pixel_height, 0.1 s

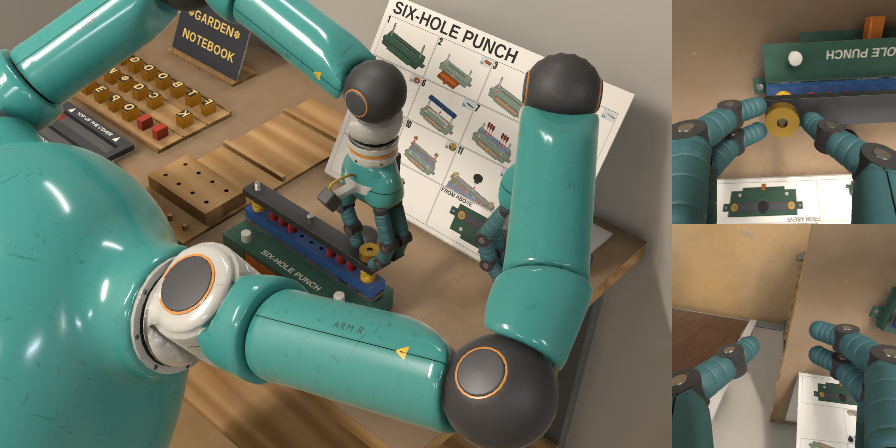R 215 696 759, 0 100 0, -86 0 50, 40, tips 0 -29 146, 12 28 146, -12 28 146. L 47 794 917, 0 100 0, -65 0 76, 28, tips 0 23 146, 12 -22 147, -12 -22 146. Base. Camera 909, 0 64 77, 100 -1 0

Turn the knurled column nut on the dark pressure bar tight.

R527274213500500500501t500500500i500500500m500500500 L368246115500502500499t500498500i500503500m500501500
